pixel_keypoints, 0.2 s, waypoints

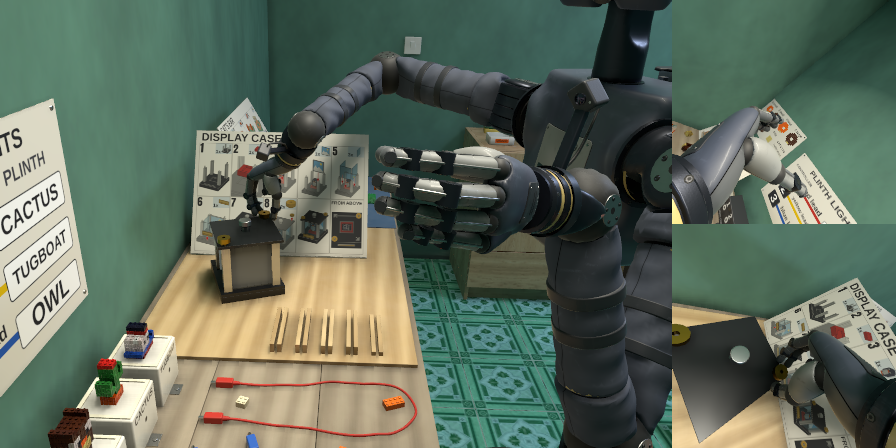R -155 -27 1190, -2 92 40, -80 -26 54, 31, tips 14 24 125, 24 69 125, 6 69 125, -10 40 62, -21 39 57. L 44 -50 435, -98 -19 2, 5 -19 98, 96, tips 15 12 123, 21 -106 124, 4 -106 125, -13 -107 122, -28 -104 102. Base. Camera 608, 3 -92 -40

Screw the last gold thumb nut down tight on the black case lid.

R427401501435483503422477498t500508500i500493501m500493500r500500504l500500502 L701448501 B500500500
